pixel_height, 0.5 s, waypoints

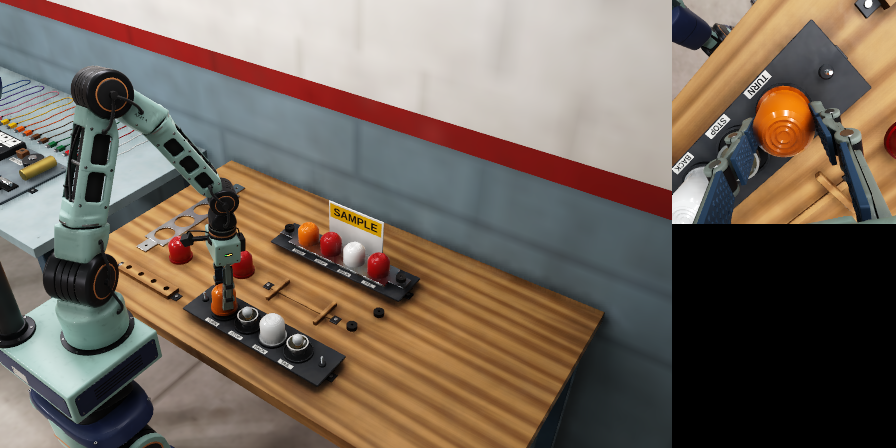R -285 1104 1223, -9 100 -4, -41 0 91, 57. Base. Camera 1190, 0 59 81, 100 1 0

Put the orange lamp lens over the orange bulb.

R223293081500500500492 B500500500
